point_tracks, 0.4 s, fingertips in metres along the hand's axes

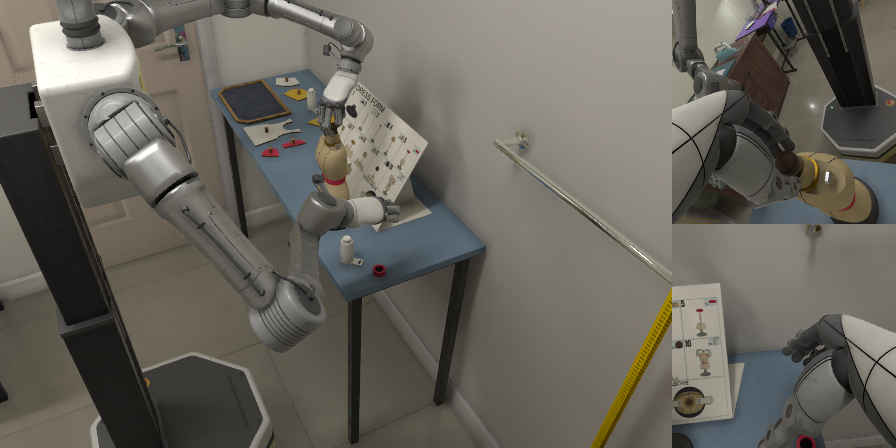R 85 -26 1477, 9 17 98, 98 -17 -6, 100, tips 9 -7 134, 24 109 135, 7 109 135, -11 110 131. L -9 -261 1564, 1 76 65, 46 -58 68, 29, tips 15 -28 134, 25 -73 136, 7 -73 135, -11 -44 69. Base. Camera 1916, -1 -77 -64
0: (367.0, 203.1, 1.359)
1: (345.1, 216.5, 1.481)
2: (391.9, 208.6, 1.474)
3 thumb: (0.009, -0.007, 0.134)
4 index: (0.024, 0.109, 0.135)
5 middle: (0.007, 0.109, 0.135)
6 ring: (-0.011, 0.110, 0.131)
10: (331.1, 84.7, 1.486)
11: (335.7, 121.4, 1.580)
12: (327.2, 129.9, 1.547)
13 thumb: (0.015, -0.028, 0.134)
14 index: (0.025, -0.073, 0.136)
15 middle: (0.007, -0.073, 0.135)
16 ring: (-0.011, -0.044, 0.069)
base: (0.000, 0.000, 0.000)

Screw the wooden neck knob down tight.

0: (367.1, 202.7, 1.359)
1: (345.3, 216.3, 1.481)
2: (392.0, 208.3, 1.474)
10: (330.6, 83.9, 1.488)
11: (328.7, 120.7, 1.583)
12: (334.3, 129.5, 1.547)
14 index: (0.025, -0.073, 0.135)
16 ring: (-0.011, -0.044, 0.071)
